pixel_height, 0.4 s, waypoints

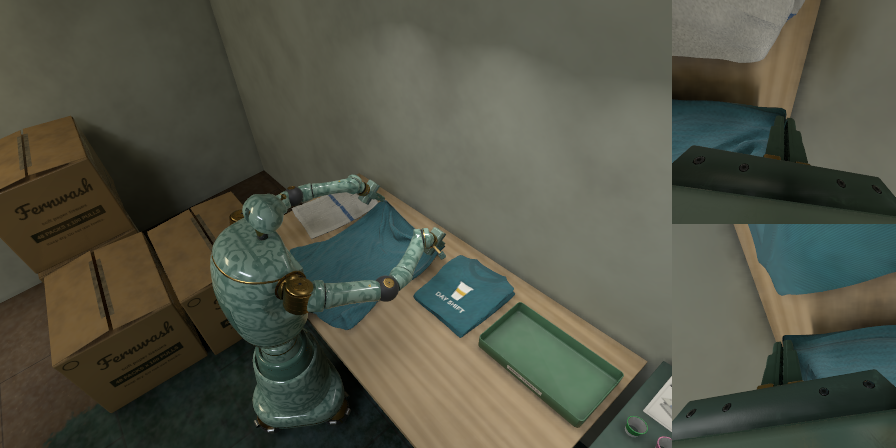R 275 1325 1256, 49 73 49, -61 68 -40, 2. L 43 1327 1614, 64 73 25, 62 -68 39, 3. Base. Camera 1428, -10 67 74, 99 14 0

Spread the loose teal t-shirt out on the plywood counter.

R443251043503500496498 L384205042502500496497
